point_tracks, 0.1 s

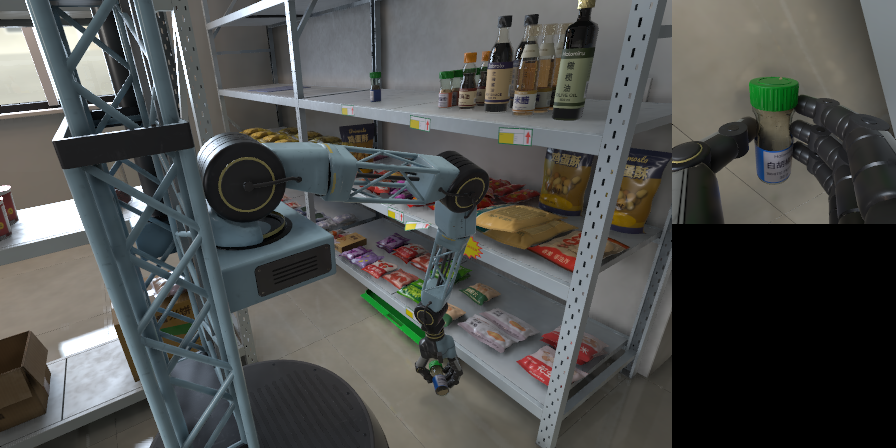R 357 513 1278, 23 89 39, 97 -18 -14, 33, tips 0 -40 176, 30 18 178, 0 17 178, -30 19 178. Camera 1119, -7 -91 -40
0: (436.3, 347.6, 1.232)
1: (432.6, 375.8, 1.282)
2: (448.6, 373.8, 1.274)
3: (0.000, -0.040, 0.176)
4: (0.030, 0.018, 0.178)
5: (0.000, 0.017, 0.178)
6: (-0.030, 0.019, 0.178)

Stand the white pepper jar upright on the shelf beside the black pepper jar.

0: (432.9, 333.1, 1.211)
1: (431.1, 362.2, 1.260)
2: (443.0, 360.8, 1.254)
3: (0.000, -0.019, 0.170)
4: (0.030, 0.009, 0.174)
5: (0.000, 0.006, 0.174)
6: (-0.030, 0.009, 0.174)
